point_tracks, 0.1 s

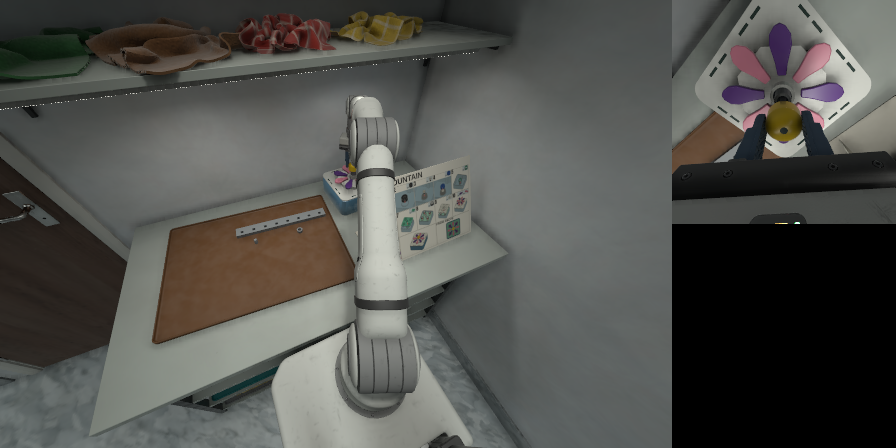R 71 -240 937, 0 68 74, 97 19 -17, 38. Base. Camera 707, 0 -67 -74
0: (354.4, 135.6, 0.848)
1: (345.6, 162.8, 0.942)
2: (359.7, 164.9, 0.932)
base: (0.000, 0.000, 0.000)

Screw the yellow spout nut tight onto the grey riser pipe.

0: (354.0, 135.9, 0.849)
1: (349.7, 163.7, 0.939)
2: (354.8, 164.5, 0.935)
